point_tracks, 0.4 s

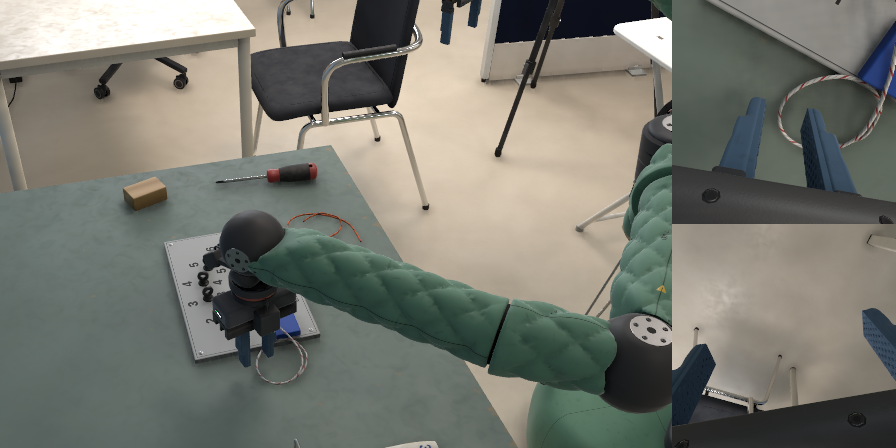R 273 -430 1800, -3 80 60, -60 47 -65, 110. L -118 190 1205, -4 79 61, 84 -31 46, 28. Camera 1724, 4 -80 -60
0: (465.5, -24.5, 1.728)
1: (472.9, 19.8, 1.842)
2: (443.4, 38.1, 1.758)
10: (253.5, 291.2, 1.132)
11: (269.4, 345.2, 1.216)
12: (240.9, 357.5, 1.194)

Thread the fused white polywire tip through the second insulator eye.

0: (465.5, -24.5, 1.728)
1: (472.8, 19.7, 1.843)
2: (443.3, 38.0, 1.758)
10: (255.8, 299.4, 1.132)
11: (271.9, 353.4, 1.215)
12: (242.9, 365.1, 1.195)
